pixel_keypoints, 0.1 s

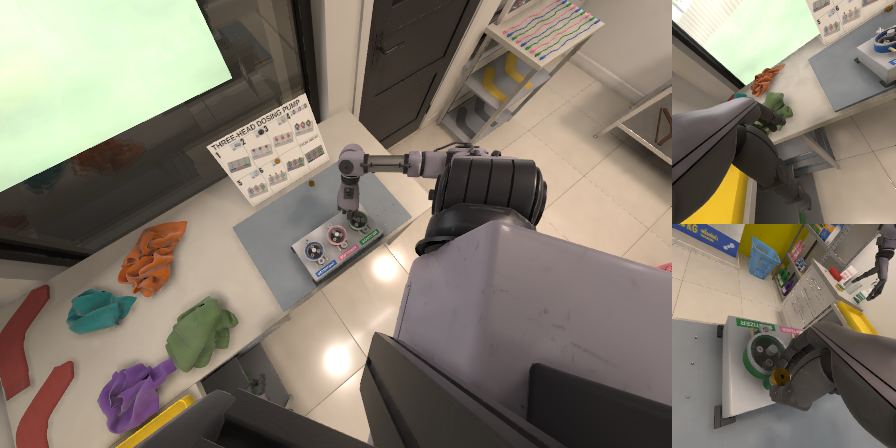R 60 -57 879, -1 31 95, -3 95 -31, 25, tips 15 26 124, 22 66 125, 5 65 125, -11 40 66, -27 37 59. L -164 459 596, 0 32 95, 78 60 -20, 96, tips 15 12 123, 26 -105 124, 5 -106 125, -16 -106 122, -40 -102 103. Base. Camera 1732, 0 -31 -95

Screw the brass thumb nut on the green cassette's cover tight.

R516456499513471497514483501t500507499i500497499m500497499r500500499l500501499 L424790500454780500423731500 B500500500
